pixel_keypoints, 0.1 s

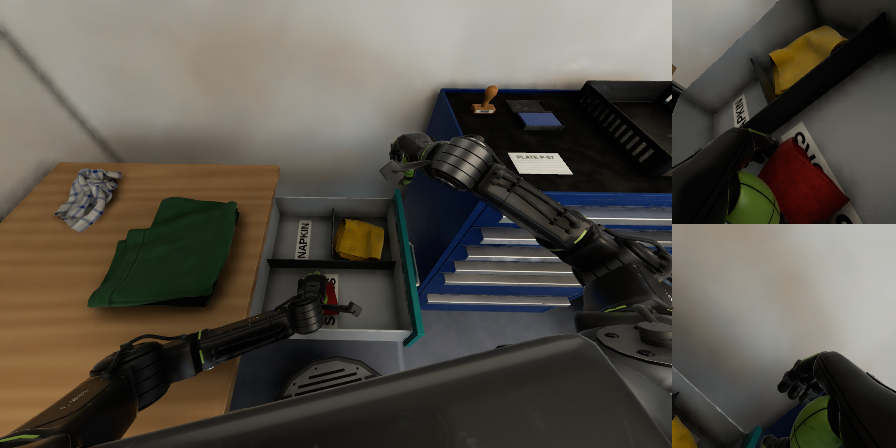R 148 -128 599, -5 30 95, -16 -94 29, 49, tips 15 15 124, 21 79 125, 4 79 125, -12 79 121, -28 81 109. L -45 218 739, 0 60 80, -1 80 -60, 96, tips 15 12 123, 22 -106 124, 4 -106 126, -13 -107 122, -28 -103 103. Base. Head -12 54. Camera 1387, 0 -58 -81

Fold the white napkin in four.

Rt500500500i500500500m500500500r500500500l500500500 L480580477483639481484580482t500501500i500500500m500499500r500500500l500498499 B500500500 E501500
